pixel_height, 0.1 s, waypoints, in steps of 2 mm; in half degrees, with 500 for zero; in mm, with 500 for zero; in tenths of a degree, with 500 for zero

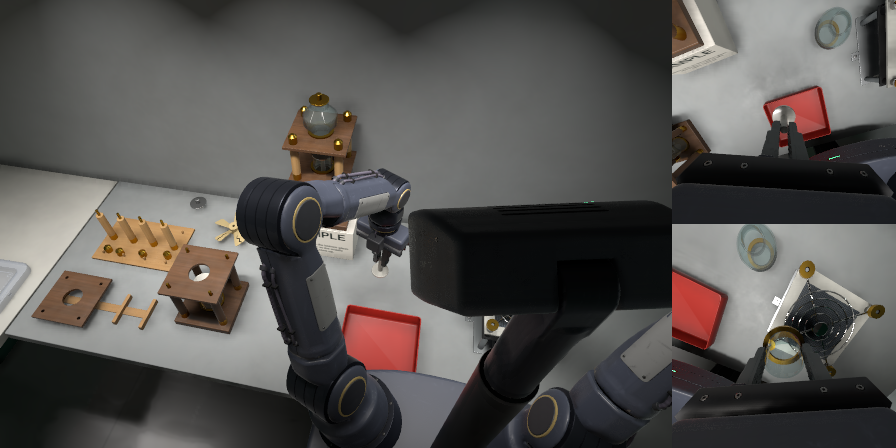R 379 863 520, 0 100 0, 94 0 34, 51. L 87 821 585, 0 100 0, 81 0 -58, 11. Base. Camera 1887, -2 77 64, 100 2 0

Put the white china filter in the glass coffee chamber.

R510290512500500500490 L380258533501501500489 B491562500
